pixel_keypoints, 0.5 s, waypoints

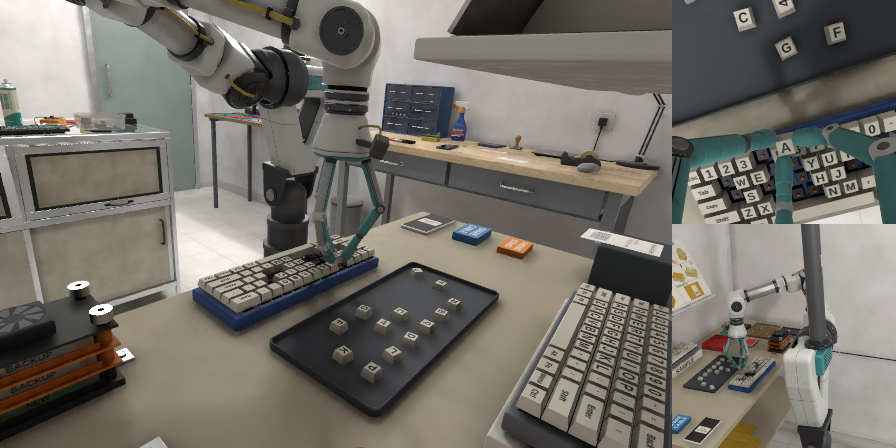R 0 43 602, -6 95 32, -100 -5 -4, 16, tips 0 -14 200, 13 7 199, -13 8 200. Base. Camera 300, 7 -94 -33

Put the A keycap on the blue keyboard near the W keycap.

R509415640513518633495517632t500502499i498499499m502499499 B500500500
